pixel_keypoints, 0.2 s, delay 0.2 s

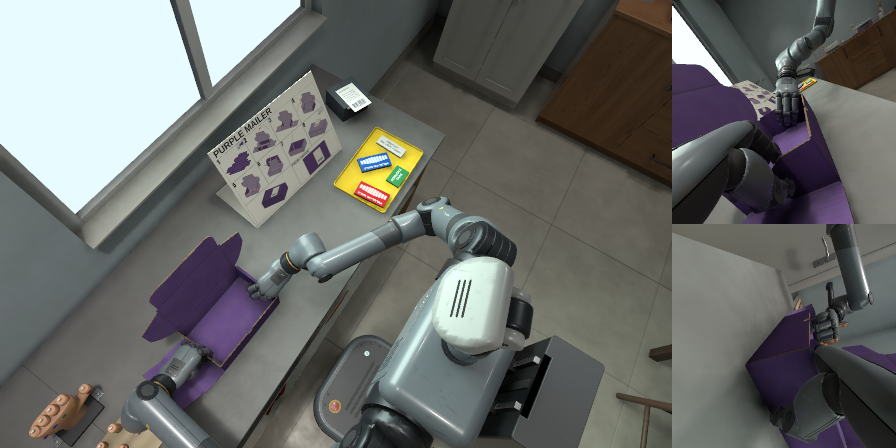R -222 190 1241, -58 21 79, -49 68 -54, 5, tips 18 35 123, 24 56 124, 6 58 123, -14 58 121. L -349 355 1132, 16 15 97, -37 92 -8, 0, tips 17 -41 123, 24 -54 125, 6 -45 64, -14 -43 56. Camera 1232, 6 -44 -90

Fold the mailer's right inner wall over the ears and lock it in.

R445593515426593511423600515t500510497i500494498m500498499r500498499 L346708501368701501371691501t503487495i499517492m500500500r500501500
